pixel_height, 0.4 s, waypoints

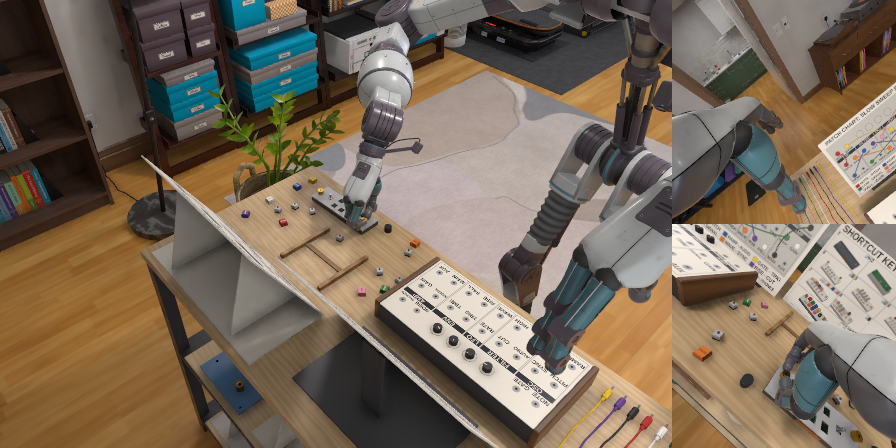R 57 912 1049, 2 100 0, -58 1 -81, 2, tips 24 42 133, 27 73 135, 9 56 78. L 262 453 369, 0 100 0, 86 0 52, 119, tips 22 14 152, 30 -130 154, 6 -130 154. Base. Camera 936, -1 66 75, 100 1 0

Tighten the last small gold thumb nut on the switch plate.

R363221023501587502498t501505498i501495498m500500500 L595316483 B500500500
